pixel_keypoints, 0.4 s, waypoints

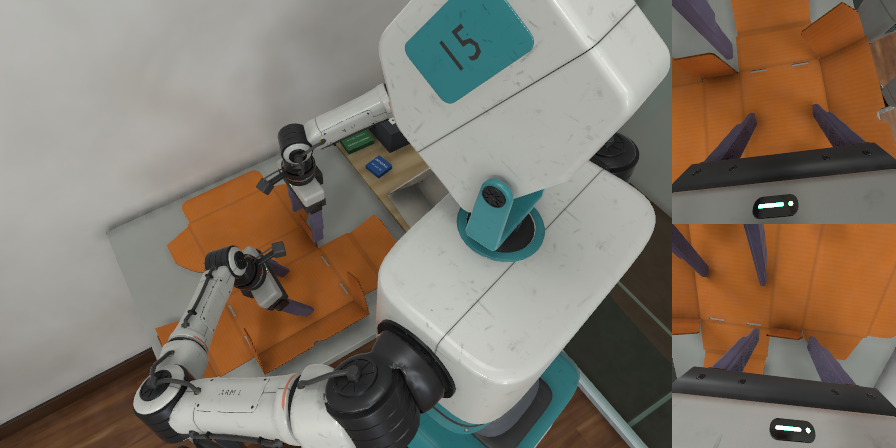R -67 -8 1255, 5 57 82, -50 -70 51, 90. L -93 152 1221, 43 30 85, 51 70 -50, 106. Base. Camera 1847, -4 -56 -82

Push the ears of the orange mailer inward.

R467460519483530519461481517 L432588508471636508447576506
